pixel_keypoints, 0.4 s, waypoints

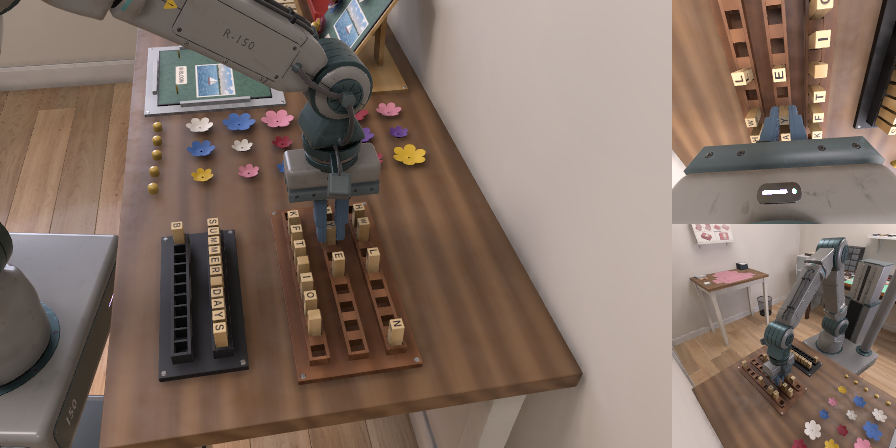R -7 8 828, -2 74 68, -98 11 -15, 13. Camera 611, 3 -73 -68

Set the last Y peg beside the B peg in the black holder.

R495383487501494487486496489
